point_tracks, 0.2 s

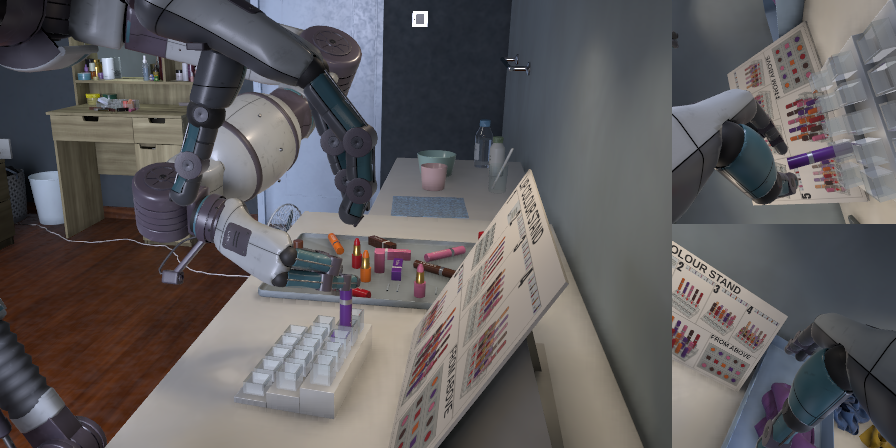R -55 -27 529, 0 96 29, 97 7 -22, 119, tips 21 -14 152, 30 130 154, 6 130 155. L 3 66 883, 87 23 44, -40 -20 89, 16, tips 21 -32 153, 23 -84 155, 8 -54 93. Base. Camera 462, 0 -96 -30
0: (261.4, 33.0, 0.494)
1: (185.8, 184.7, 0.544)
2: (351.5, 194.4, 0.514)
3: (0.021, -0.014, 0.152)
4: (0.030, 0.130, 0.154)
5: (0.006, 0.130, 0.155)
10: (254.4, 253.7, 0.830)
11: (331.9, 269.1, 0.899)
12: (342.9, 276.5, 0.866)
13: (0.021, -0.032, 0.153)
14: (0.023, -0.084, 0.155)
15: (0.008, -0.054, 0.093)
base: (0.000, 0.000, 0.000)

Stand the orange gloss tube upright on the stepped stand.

0: (261.0, 32.7, 0.493)
1: (185.5, 184.4, 0.544)
2: (351.2, 194.1, 0.513)
10: (256.7, 222.2, 0.842)
11: (333.4, 243.7, 0.908)
12: (342.9, 251.8, 0.875)
14: (0.023, -0.083, 0.155)
base: (0.000, 0.000, 0.001)
